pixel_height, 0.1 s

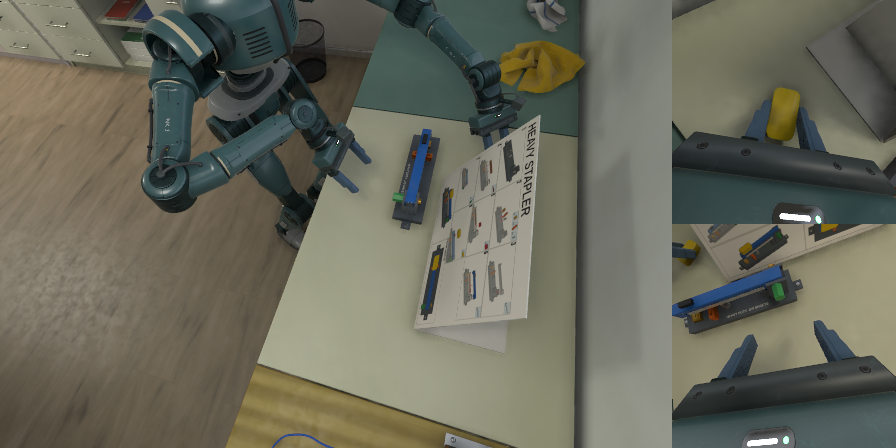R -25 735 533, 57 79 -23, -38 0 -93, 80. L 352 833 640, 26 78 -57, -91 0 -42, 36. Base. Camera 851, -10 88 47, 99 11 0

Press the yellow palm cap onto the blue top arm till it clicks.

R359173116500500500500 L498152018500500500488 B500500500
